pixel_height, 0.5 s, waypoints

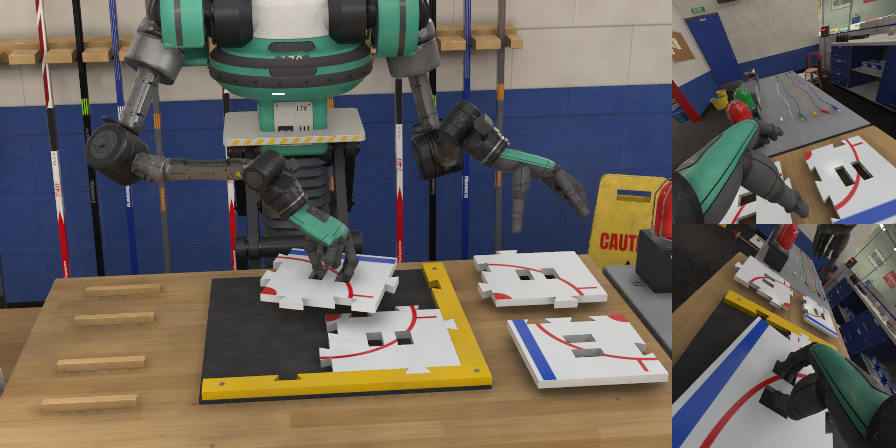R -22 712 1589, 3 100 0, 97 -3 -23, 16, tips 15 32 124, 24 63 125, 6 63 125, -10 42 56, -22 42 51. L 349 596 1546, 23 88 -43, -97 19 -13, 96, tips 15 12 123, 21 -106 124, 4 -106 125, -13 -107 122, -28 -104 102. Base. Camera 785, -1 36 93, 100 2 0

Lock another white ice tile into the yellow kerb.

R372269056501466500485t503527489i498485495m500487495r500500500l501500500 L549217189m500500500 B500500500
